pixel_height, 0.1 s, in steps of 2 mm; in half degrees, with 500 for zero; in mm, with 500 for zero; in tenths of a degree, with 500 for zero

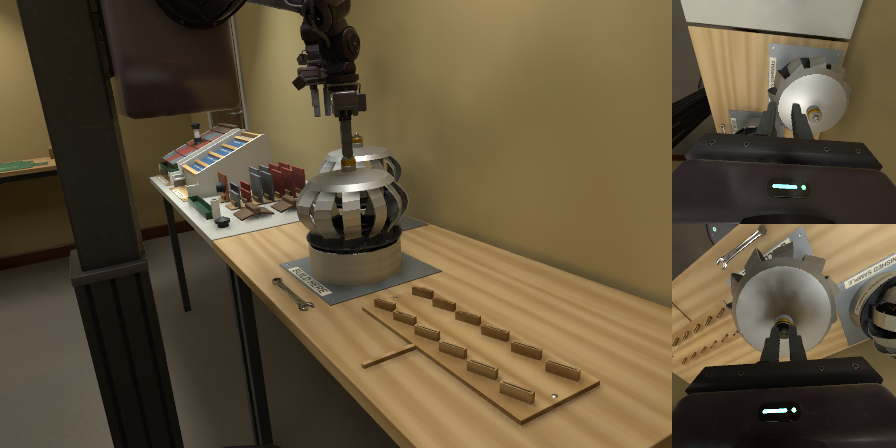R 11 153 1045, 0 100 1, -6 -1 100, 13. L -45 95 1394, 0 100 -1, 89 0 46, 22. Base. Camera 1183, -2 29 96, 100 8 0

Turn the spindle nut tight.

R346149515500501500488 L322111544500500500500 B500500500
